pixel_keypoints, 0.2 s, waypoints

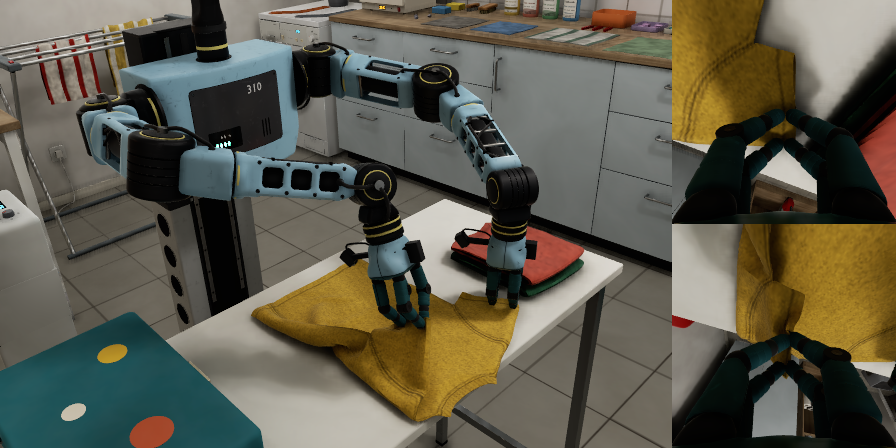R 116 148 975, 30 94 17, 53 -31 79, 0, tips 18 0 129, 19 10 133, -19 7 134, -19 -6 131. L 306 135 1141, 6 88 46, 35 -45 82, 0, tips 19 9 130, 19 -7 130, -19 -8 131, -19 8 130. Base. Camera 688, -6 -88 -47

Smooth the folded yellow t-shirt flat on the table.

R573550529586659533589649538t501528478i500452457m500452454r500544458 L670523500666604500664613500t500500500i500500500m500500500r500500500 B501500500
